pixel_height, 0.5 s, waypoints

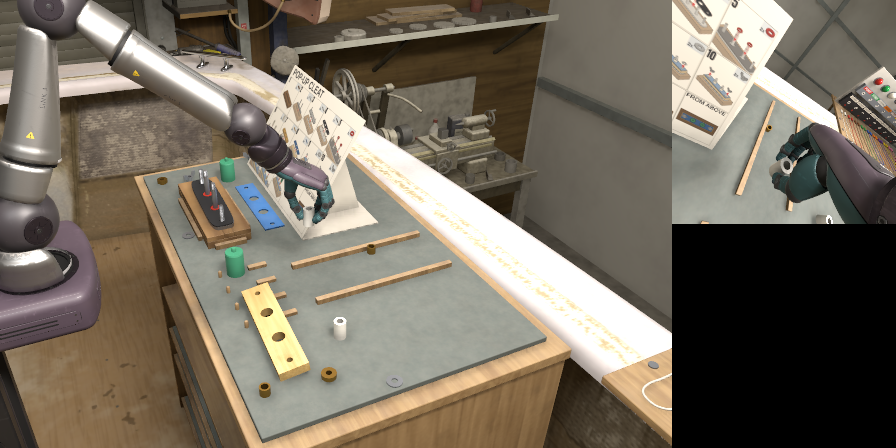R -55 643 1100, 0 100 0, 96 0 28, 15, tips 15 32 124, 21 62 125, 4 62 125, -12 56 122, -28 59 109. Base. Camera 792, 0 52 85, 100 0 0

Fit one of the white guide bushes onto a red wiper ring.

R242175159500536500486t500510497i500494498m500496498r500500500l501501500 B500500500
